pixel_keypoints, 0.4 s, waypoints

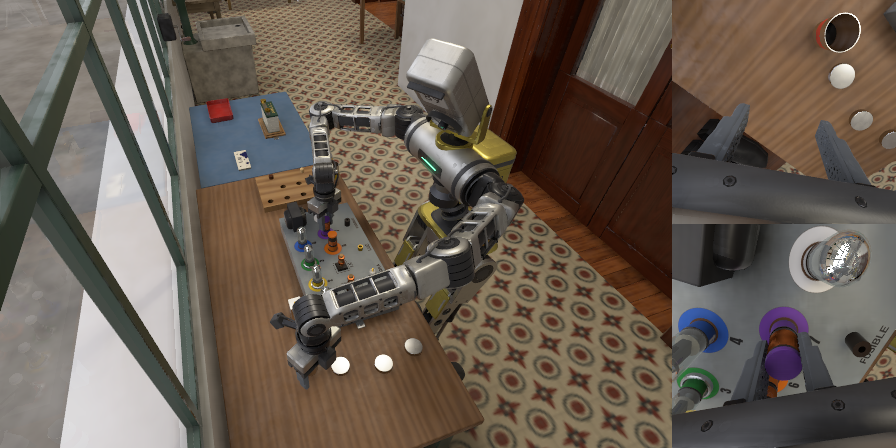R -34 -1 1337, 1 73 69, 65 -53 55, 28. L -41 318 870, 2 73 69, 66 -52 54, 68. Base. Camera 1020, -2 -73 -69

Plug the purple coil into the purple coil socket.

R488464510485509511493499507 L477672501494694501466738501 B500500500
